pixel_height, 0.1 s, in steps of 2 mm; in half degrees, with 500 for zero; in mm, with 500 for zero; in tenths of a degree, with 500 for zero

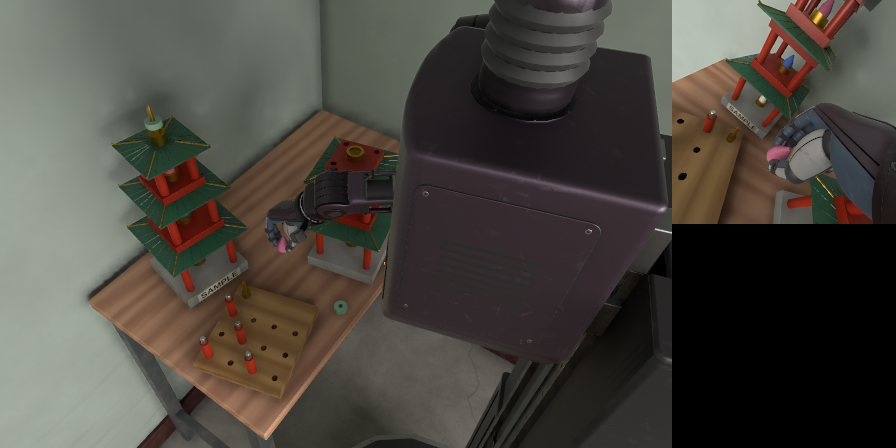R -104 745 632, -9 99 -6, -78 -4 63, 14, tips 13 25 104, 20 52 105, 5 53 105, -8 35 48, -18 33 44. Base. Camera 1703, 0 74 68, 100 0 0

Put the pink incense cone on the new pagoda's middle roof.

R299219503498497503486t501509497i499494498m500495498r500500500l500501499 B500500500
